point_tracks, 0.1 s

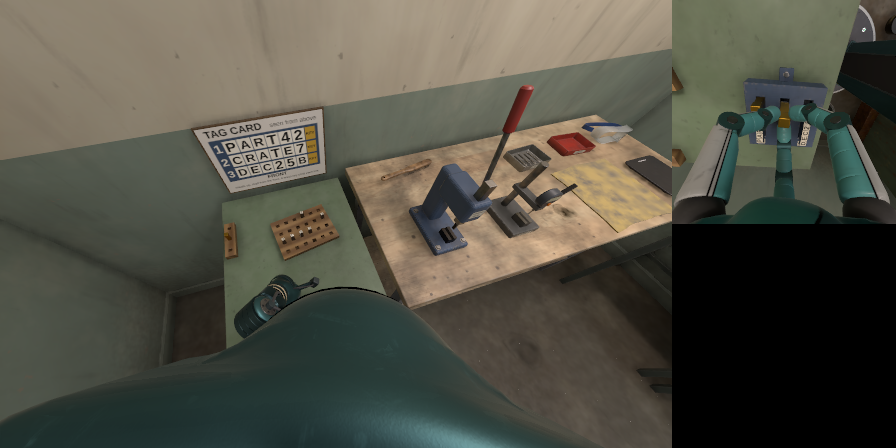R -138 243 673, 3 52 86, -16 85 -51, 13, tips 0 -14 152, 13 8 152, -12 7 152. Base. Camera 787, 0 -54 -84
0: (279.7, 293.9, 0.571)
1: (290.6, 298.2, 0.682)
2: (287.8, 309.4, 0.665)
3: (0.000, -0.014, 0.152)
4: (0.013, 0.008, 0.152)
5: (-0.012, 0.007, 0.152)
base: (0.000, 0.000, 0.000)

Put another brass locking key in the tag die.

0: (280.0, 294.8, 0.578)
1: (290.1, 301.0, 0.686)
2: (288.4, 307.8, 0.676)
3: (0.000, -0.008, 0.149)
4: (0.006, 0.002, 0.147)
5: (-0.005, 0.004, 0.149)
